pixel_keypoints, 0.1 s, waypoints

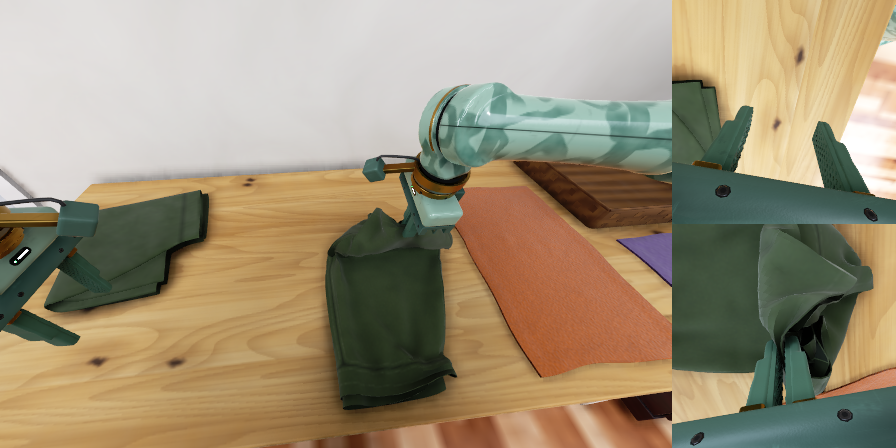R 130 7 433, -3 54 84, -11 -84 53, 5. L -311 104 294, -1 70 72, 7 72 -69, 55. Base. Head -6 46. Camera 1236, 0 -70 -72

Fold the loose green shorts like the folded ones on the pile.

R598505483574566489570551483 L144534498223674499265585499 B500500500 E501497
